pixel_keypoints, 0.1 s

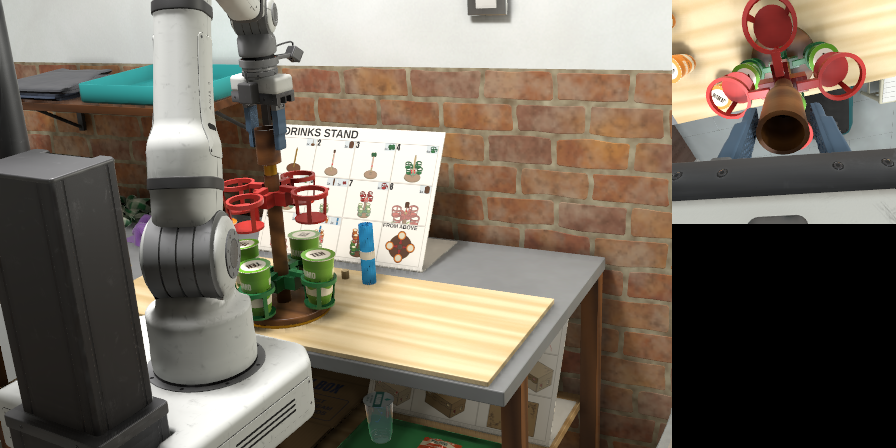R -124 -149 1620, 8 94 33, 78 15 -61, 52. Camera 714, -8 -94 -32

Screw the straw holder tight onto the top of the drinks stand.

R424277500419375495444377506
